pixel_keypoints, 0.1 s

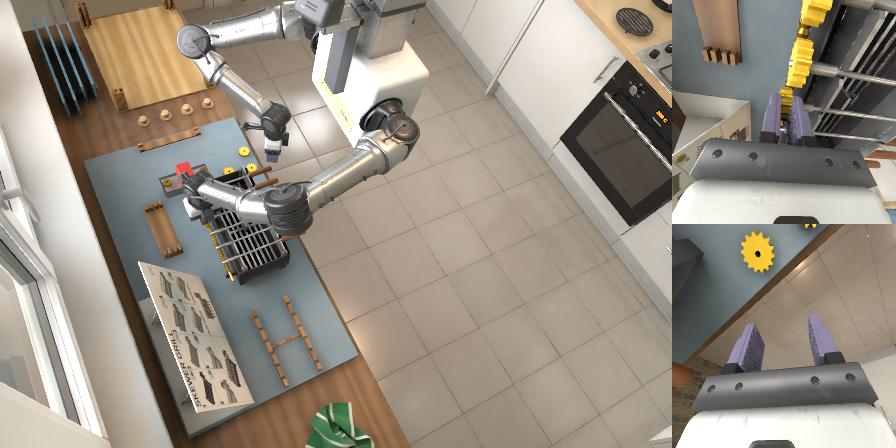R -215 -248 1840, -15 47 87, 3 -88 48, 56. L -395 -21 1622, -15 46 88, 88 -35 33, 11. Base. Camera 2454, 16 -46 -87

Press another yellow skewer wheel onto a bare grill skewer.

R425350514421395513426370513 L366458500371487499365490501 B500500500
